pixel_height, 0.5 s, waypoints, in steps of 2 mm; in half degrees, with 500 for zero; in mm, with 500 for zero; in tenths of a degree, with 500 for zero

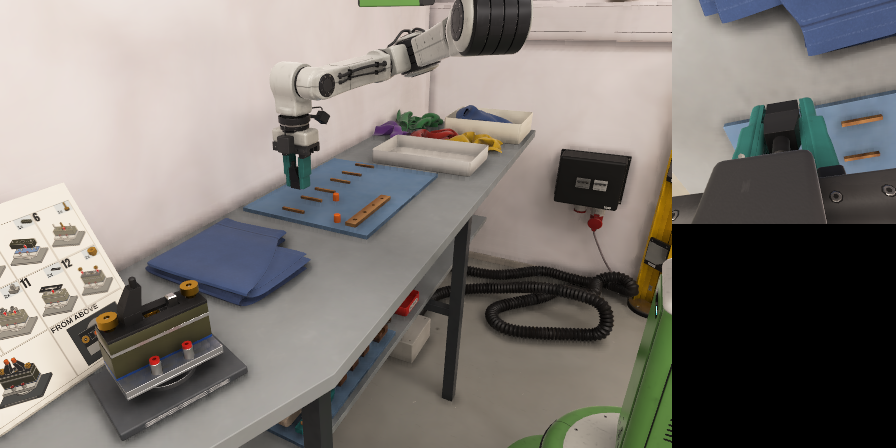R -98 387 1064, 0 100 0, -84 0 54, 27. Base. Camera 1397, -1 42 91, 100 3 0

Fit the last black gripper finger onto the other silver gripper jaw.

R253188531499512500474 B500500500
